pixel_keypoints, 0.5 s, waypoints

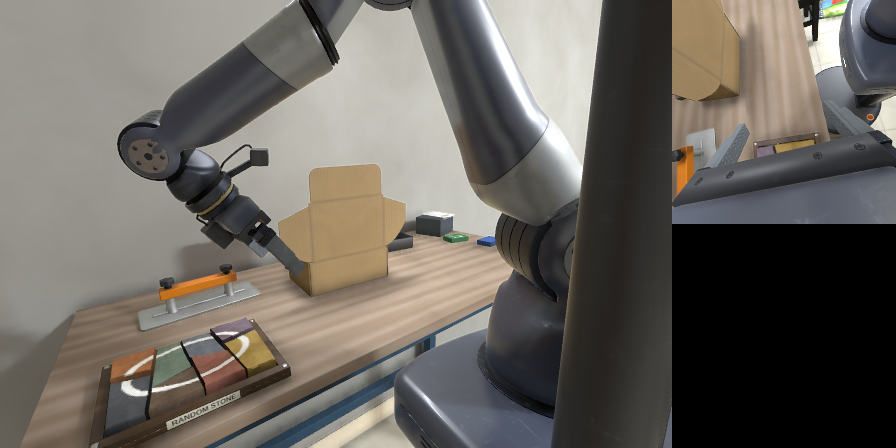R -95 53 489, 53 66 53, 61 14 -78, 110. Base. Camera 322, -5 -98 -21

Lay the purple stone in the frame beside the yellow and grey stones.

done
